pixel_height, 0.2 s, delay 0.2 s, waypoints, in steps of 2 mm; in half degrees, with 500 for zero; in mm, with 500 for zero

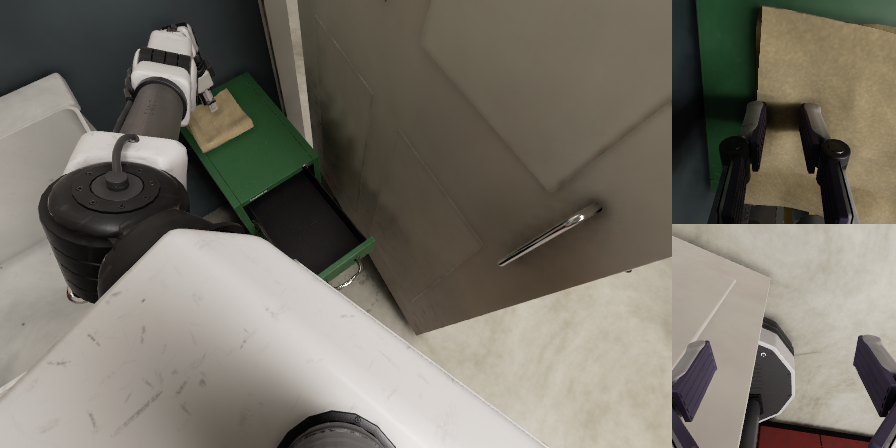R 503 658 203, 0 100 0, 80 0 -60, 96. L -382 782 713, -4 100 4, 68 6 -73, 26. Camera 1421, 0 92 38, 100 0 0

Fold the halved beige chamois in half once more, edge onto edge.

R579253382 L207101322500500500503
